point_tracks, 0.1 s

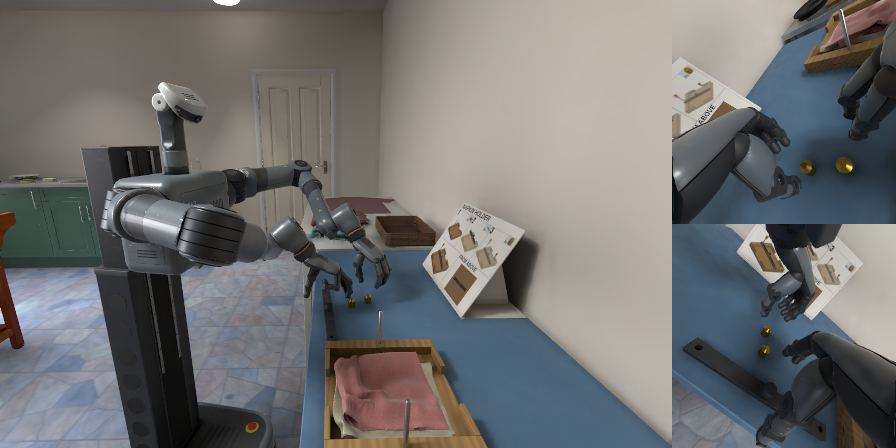R -25 201 950, 1 97 25, 100 -3 8, 96, tips 17 -12 122, 29 106 123, 6 107 125, -13 40 68. L 107 180 1029, 1 97 25, -82 -14 55, 44, tips 17 -16 123, 26 -77 124, 6 -77 125, -15 -77 121. Base. Camera 502, 0 -97 -25
0: (325.6, 253.1, 0.919)
1: (306.4, 292.8, 0.945)
2: (346.0, 291.0, 0.954)
3: (0.017, -0.012, 0.122)
4: (0.029, 0.106, 0.123)
5: (0.006, 0.107, 0.125)
6: (-0.013, 0.040, 0.068)
10: (369.5, 243.8, 0.999)
11: (360.0, 277.6, 1.046)
12: (377.8, 282.3, 1.011)
13: (0.017, -0.016, 0.123)
14: (0.026, -0.077, 0.124)
15: (0.006, -0.077, 0.125)
16: (-0.015, -0.077, 0.121)
base: (0.000, 0.000, 0.000)

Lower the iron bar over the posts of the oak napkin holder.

0: (325.7, 253.5, 0.920)
1: (306.6, 293.1, 0.945)
2: (345.9, 291.3, 0.954)
3: (0.017, -0.003, 0.124)
4: (0.028, 0.100, 0.124)
5: (0.006, 0.105, 0.124)
6: (-0.013, 0.040, 0.067)
10: (369.5, 244.1, 0.999)
11: (360.2, 278.0, 1.046)
12: (377.7, 282.6, 1.011)
13: (0.017, -0.017, 0.123)
14: (0.026, -0.076, 0.124)
15: (0.006, -0.076, 0.125)
16: (-0.015, -0.076, 0.121)
base: (0.000, 0.000, 0.001)
